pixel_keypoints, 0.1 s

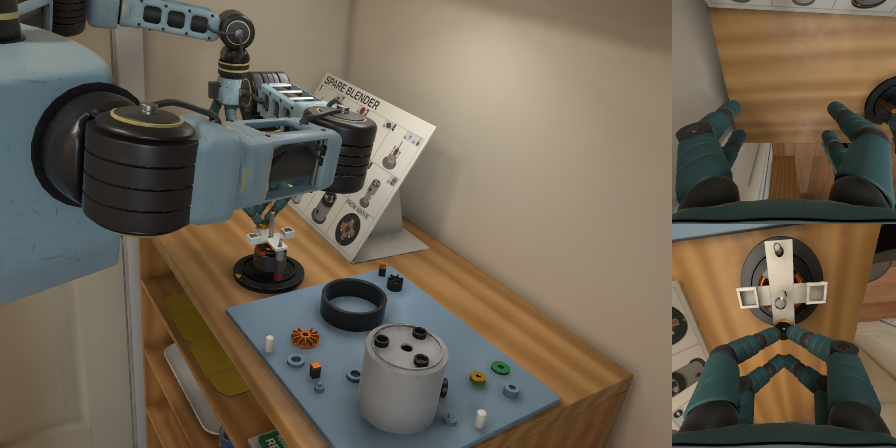R -138 -20 1096, -10 90 43, -88 12 -46, 5, tips 17 -11 128, 19 10 129, -19 5 129, -19 -5 130. L -213 -169 1244, -10 90 43, 52 42 -75, 91, tips 18 53 131, 19 -54 131, -19 -53 131, -19 53 131. Base. Camera 577, 10 -89 -44

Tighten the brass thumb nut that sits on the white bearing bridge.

R427390502430483501419485504t501521488i500466476m500466472r500535472 L397288501407390499385363502i500500500m500500500r500500500 B500500500
